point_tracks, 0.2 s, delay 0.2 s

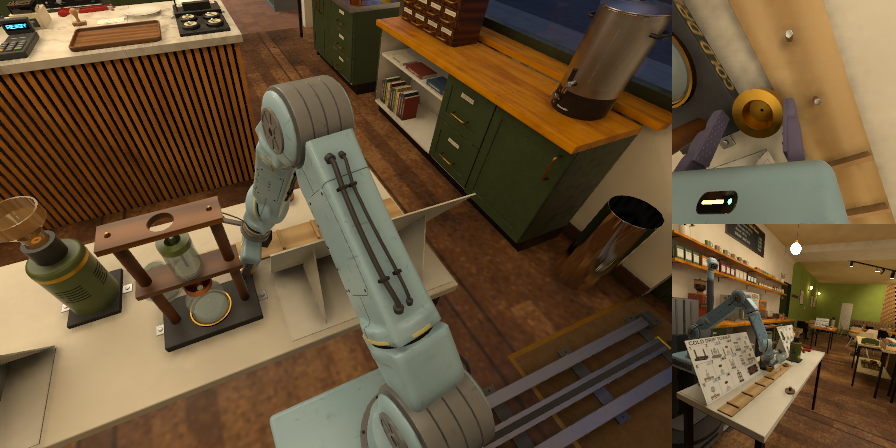R -235 77 830, -45 64 62, -12 -73 67, 66. Base. Camera 696, 0 -67 -74
0: (257.4, 222.8, 0.755)
1: (241.9, 266.8, 0.801)
2: (244.3, 240.1, 0.858)
base: (0.000, 0.000, 0.000)

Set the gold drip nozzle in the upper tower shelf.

0: (257.5, 222.8, 0.755)
1: (242.7, 258.5, 0.818)
2: (243.7, 247.7, 0.841)
